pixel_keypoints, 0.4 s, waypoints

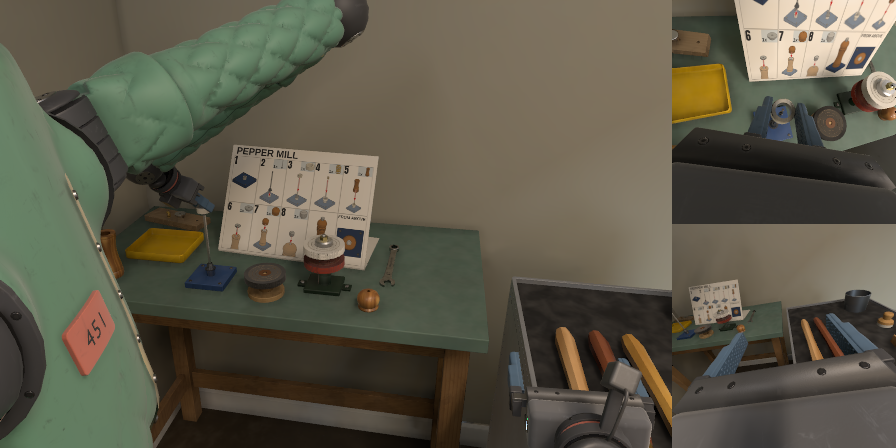R 275 170 653, 22 -35 91, 97 1 -23, 110. L -318 -46 1314, 40 38 83, 83 23 -50, 32. Base. Camera 721, -1 -91 -42

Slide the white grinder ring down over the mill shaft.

R750818501672707500789718500 L340494533377526532364519529 B500500500
